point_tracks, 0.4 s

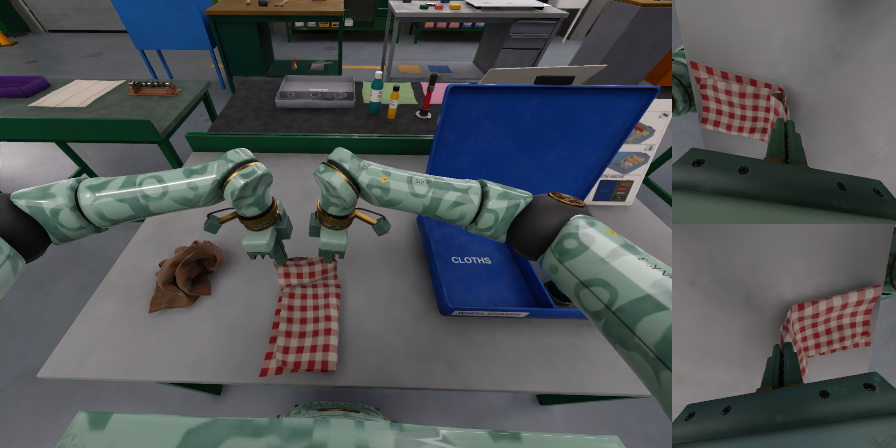R -16 70 523, -13 67 73, -4 73 -68, 3. L -119 73 521, 12 68 72, 5 -73 68, 2. Base. Head 2 50. Camera 565, 0 -64 -77
0: (334.3, 217.0, 0.435)
1: (327.7, 250.7, 0.531)
2: (327.1, 259.4, 0.515)
10: (261.0, 218.1, 0.434)
11: (281.2, 252.4, 0.529)
12: (279.1, 260.8, 0.514)
base: (0.000, 0.000, 0.000)
head: (0.036, 0.878)

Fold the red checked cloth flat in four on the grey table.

0: (335.2, 253.2, 0.392)
1: (327.8, 285.5, 0.484)
2: (327.1, 295.1, 0.469)
10: (253.1, 254.7, 0.390)
11: (275.8, 287.1, 0.481)
12: (273.4, 297.1, 0.466)
